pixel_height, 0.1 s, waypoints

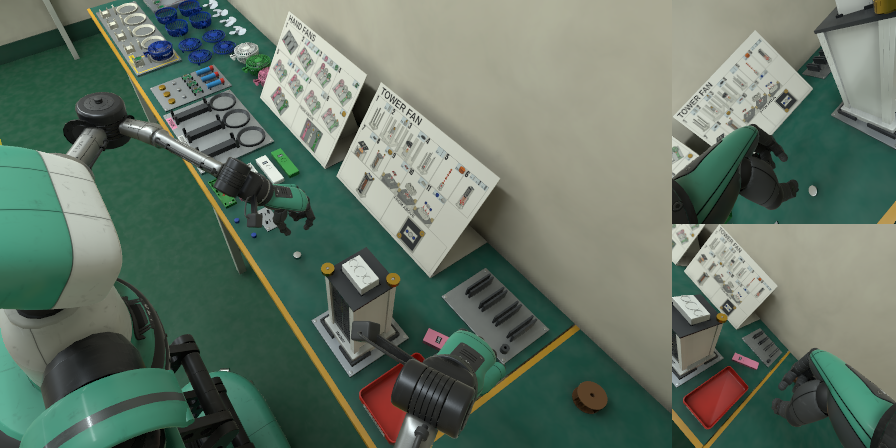R 135 653 231, 0 100 0, 67 0 74, 5, tips 15 33 125, 15 61 126, 7 43 74, -10 40 66, -21 39 60. L -122 843 648, 1 100 1, -95 1 -31, 17, tips 15 -24 125, 15 -69 125, 6 -44 74, -9 -40 66, -22 -39 59. Base. Camera 985, -3 79 61, 100 4 0

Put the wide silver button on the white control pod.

R448376332t500500500i500500500m500500500l499500499 L294229121500489500501t500500500i500500500m500500500r500500500l500500501 B500500500
